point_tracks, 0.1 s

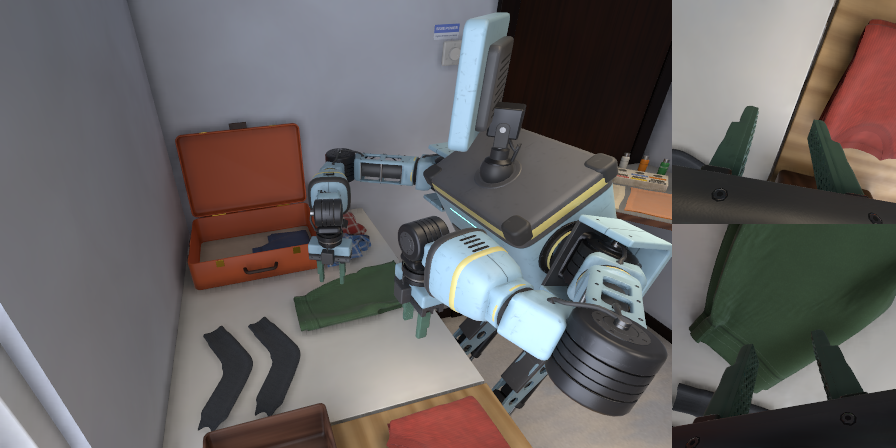R -11 151 1062, 4 86 50, 98 6 -18, 46. L 162 205 785, 3 86 51, 33 47 -82, 44. Base. Camera 773, -3 -86 -50
0: (329.1, 240.8, 1.002)
1: (319.6, 275.8, 1.069)
2: (342.8, 277.9, 1.056)
10: (418.4, 276.0, 0.724)
11: (421.5, 332.8, 0.759)
12: (406.0, 311.6, 0.811)
base: (0.000, 0.000, 0.000)

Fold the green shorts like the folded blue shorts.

0: (317.5, 244.0, 1.002)
1: (309.3, 279.5, 1.066)
2: (332.8, 279.8, 1.059)
10: (418.1, 276.3, 0.724)
11: (421.3, 333.1, 0.759)
12: (405.8, 311.8, 0.811)
